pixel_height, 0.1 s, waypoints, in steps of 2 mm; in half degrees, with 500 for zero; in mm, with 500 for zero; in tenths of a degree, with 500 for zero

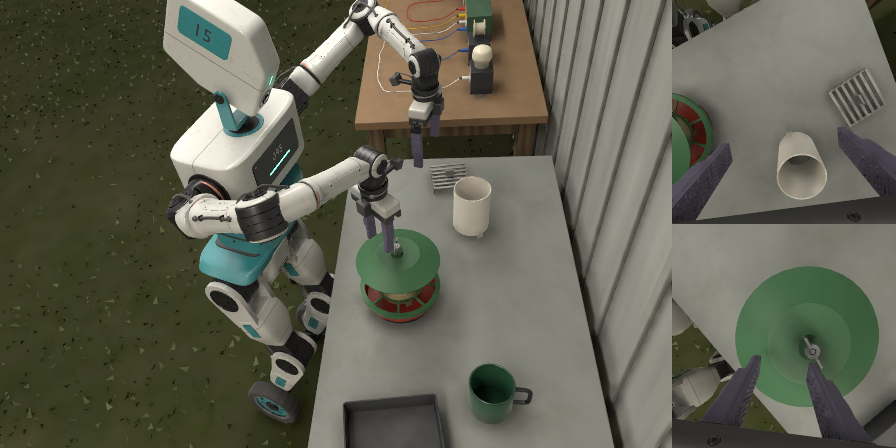R -35 1052 954, 0 100 1, 61 0 -79, 56. L 114 990 1224, 0 100 0, 42 0 91, 128. Base. Camera 2049, -10 71 69, 99 14 0

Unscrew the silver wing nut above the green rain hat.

R389242498499507500501 L426146529 B500500500
